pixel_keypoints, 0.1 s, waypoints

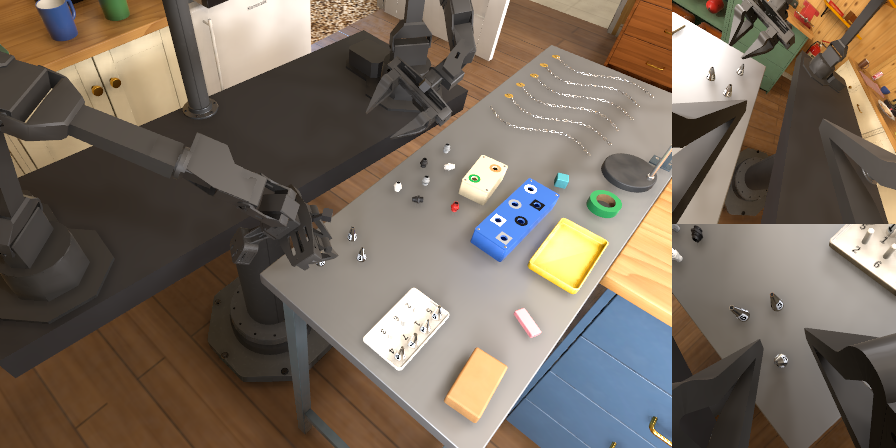R -14 39 824, 52 42 74, 28 74 -61, 38. L 88 -190 887, -75 66 -3, -65 -74 17, 66. Camera 1582, 2 -64 -77

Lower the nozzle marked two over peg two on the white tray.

R447487513484514510493549515 L593285501530323501561371501
